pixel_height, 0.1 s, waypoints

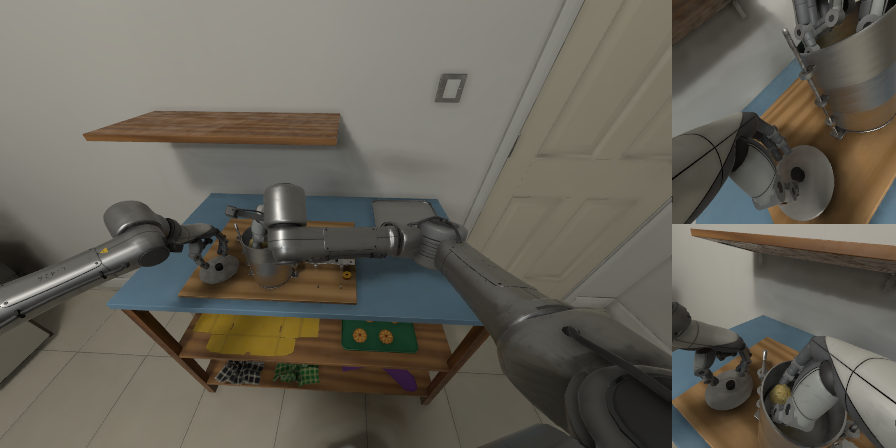R -214 404 441, -42 90 -4, -18 -4 98, 16, tips 15 26 134, 17 68 136, 7 47 74, -10 45 65. L -358 488 458, 1 100 0, -37 1 -93, 41, tips 14 -22 134, 26 -79 135, 7 -80 135, -11 -44 72. Base. Head -14 38. Camera 552, 0 62 79, 100 0 0

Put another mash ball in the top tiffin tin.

R254239151500500500499t500500500m500500501r500500500 L213257064500499501500t500500500i500500500m501500500r500500500 B500500500 E501500
